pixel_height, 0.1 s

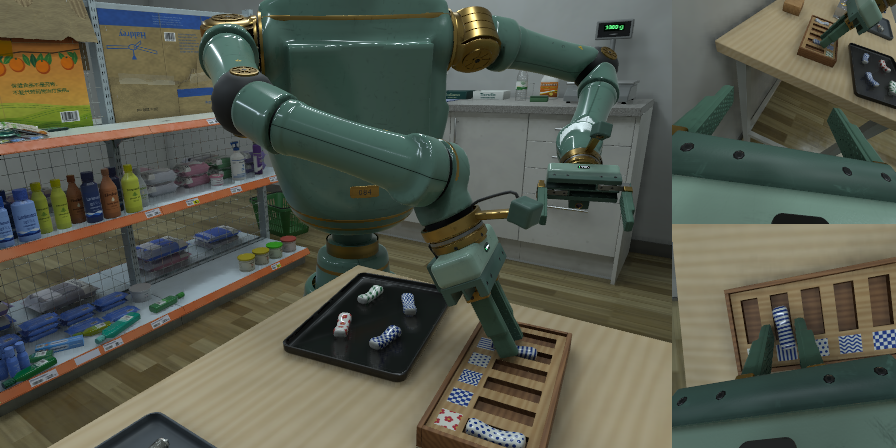R 185 296 484, 43 88 -22, -46 0 -89, 26. L 386 239 734, -32 41 -86, -94 0 34, 110. Camera 330, -1 31 95, 100 3 0

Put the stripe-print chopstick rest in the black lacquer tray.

R507337033500500500488 L584218090
